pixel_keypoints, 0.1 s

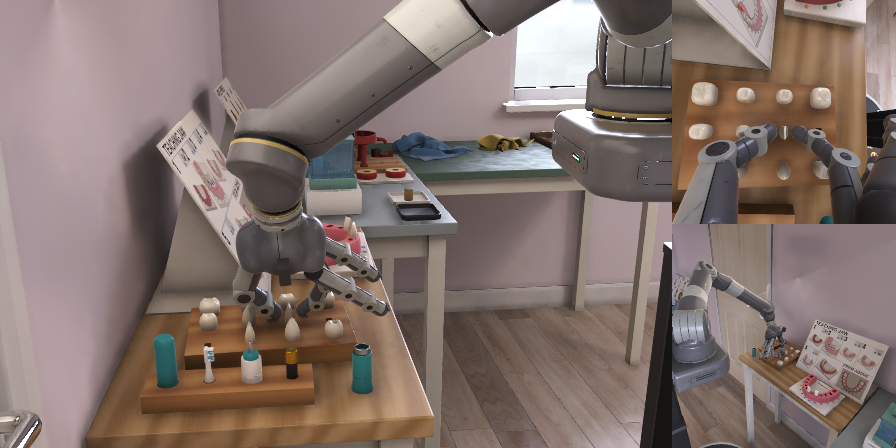R -66 115 964, 2 71 70, 99 -11 8, 18, tips 0 -21 176, 30 124 157, 0 20 178, -30 124 157. Base. Camera 435, -2 -96 -28

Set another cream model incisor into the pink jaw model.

R445535500441624501462620500t500505500i500499501m500495500r500500500 B500500500
